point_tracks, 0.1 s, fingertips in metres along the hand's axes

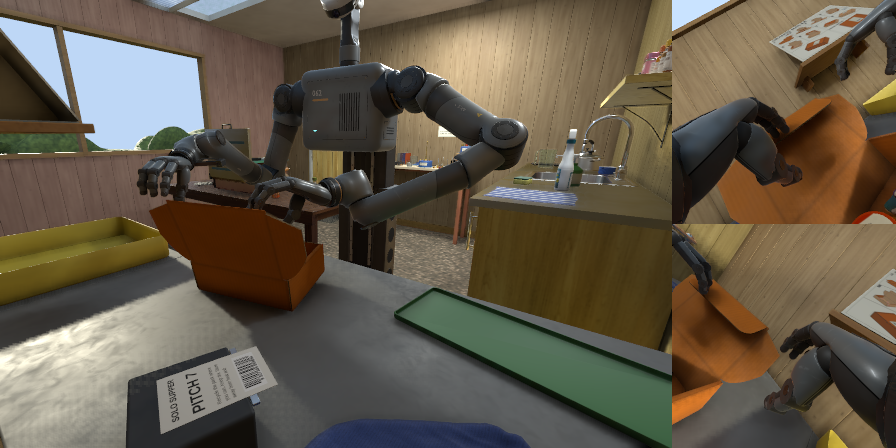R -382 -59 702, 2 95 -33, 4 -33 -94, 71, tips 17 3 123, 28 91 124, 6 91 125, -17 91 121. L -142 -11 617, -63 74 -25, 52 63 58, 57, tips 17 -9 124, 27 -80 125, 6 -84 124, -16 -88 121. Base. Camera 339, 1 -96 -27
0: (176.1, 152.0, 0.741)
1: (177.3, 205.0, 0.745)
2: (158.4, 188.9, 0.659)
3 thumb: (0.017, 0.003, 0.123)
4 index: (0.028, 0.091, 0.124)
5 middle: (0.006, 0.091, 0.125)
6 ring: (-0.017, 0.091, 0.121)
10: (303.6, 175.9, 0.647)
11: (276.7, 229.3, 0.639)
12: (252.0, 204.8, 0.595)
13 thumb: (0.017, -0.009, 0.124)
14 index: (0.027, -0.080, 0.125)
15 middle: (0.006, -0.084, 0.124)
16 ring: (-0.016, -0.088, 0.121)
base: (0.000, 0.000, 0.000)

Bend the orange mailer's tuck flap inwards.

0: (176.2, 151.9, 0.741)
1: (177.5, 204.9, 0.745)
2: (158.5, 188.7, 0.659)
5 middle: (0.006, 0.091, 0.124)
10: (307.6, 165.7, 0.653)
11: (277.6, 216.7, 0.639)
12: (255.1, 189.2, 0.595)
13 thumb: (0.016, -0.008, 0.124)
14 index: (0.027, -0.084, 0.125)
15 middle: (0.006, -0.081, 0.124)
16 ring: (-0.015, -0.080, 0.121)
